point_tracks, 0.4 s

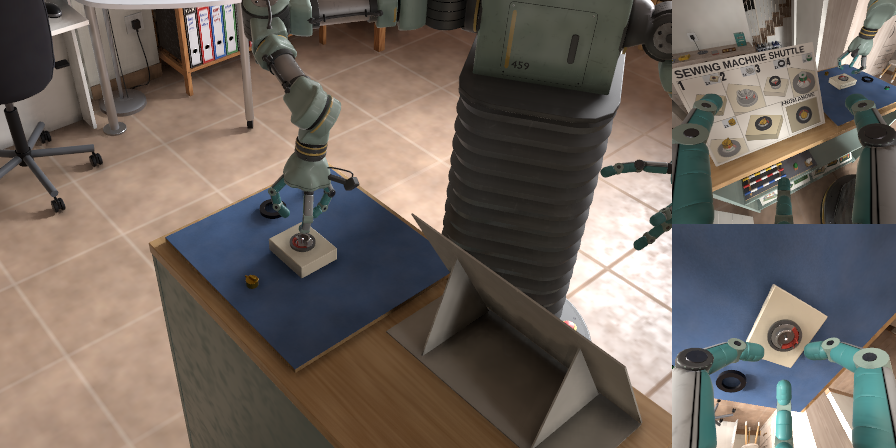R -69 -9 1574, -14 82 56, -77 26 -58, 49, tips 0 -32 136, 29 16 138, -28 16 138. L 503 -21 1341, -89 46 2, -43 -84 34, 142, tips 0 82 147, 71 -41 147, -71 -41 147. Base. Camera 1114, 0 -76 -65
0: (307.2, 166.4, 1.507)
1: (313.8, 214.1, 1.594)
2: (285.7, 223.2, 1.554)
3: (0.000, -0.032, 0.136)
4: (0.029, 0.016, 0.138)
5: (-0.028, 0.016, 0.138)
10: (698.2, 177.3, 1.339)
11: (608.0, 171.1, 1.369)
12: (661.7, 251.4, 1.314)
13: (0.000, 0.082, 0.147)
14: (0.071, -0.041, 0.147)
15: (-0.071, -0.041, 0.147)
base: (0.000, 0.000, 0.000)

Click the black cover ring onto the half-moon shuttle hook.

0: (310.2, 142.9, 1.547)
1: (307.4, 199.1, 1.615)
2: (272.3, 195.3, 1.566)
3: (0.000, -0.039, 0.141)
4: (0.035, 0.020, 0.142)
5: (-0.034, 0.020, 0.142)
10: (698.1, 176.9, 1.340)
11: (607.9, 170.6, 1.369)
12: (661.6, 250.9, 1.314)
